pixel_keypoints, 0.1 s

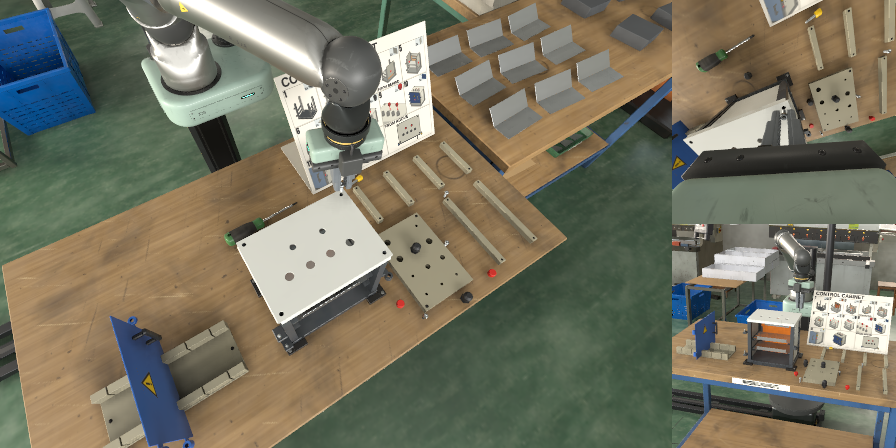R 11 -75 594, -2 48 88, 97 -22 14, 10. Base. Camera 750, 2 -47 -88

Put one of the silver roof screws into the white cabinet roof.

R507369505499442506510438503
